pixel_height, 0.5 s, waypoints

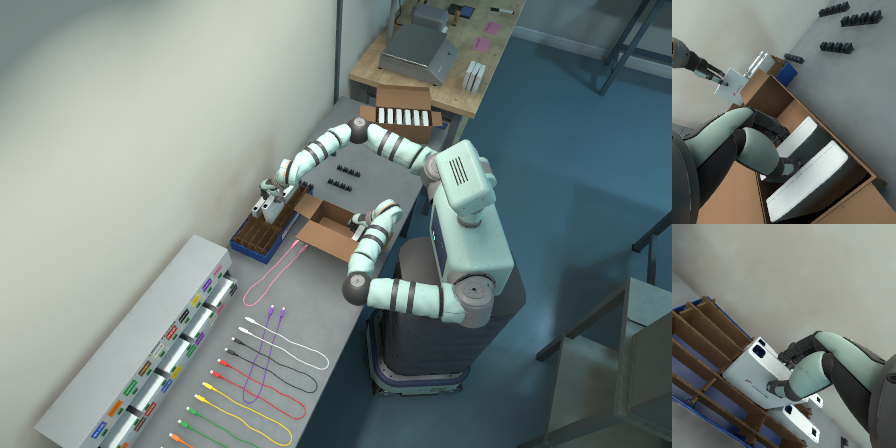R -191 1197 957, 7 100 1, -88 6 48, 18, tips 12 24 105, 21 53 106, 5 54 105. L 125 1253 864, 3 100 -1, 88 -3 -47, 19, tips 13 -23 104, 20 -54 105, 5 -54 105. Base. Camera 1348, 3 81 58, 100 -3 0

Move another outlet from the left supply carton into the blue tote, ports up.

R272198149498500504485t502516495i498489496m500494498 L359230095500500500485t501485496i499509497m500507497 B500500500
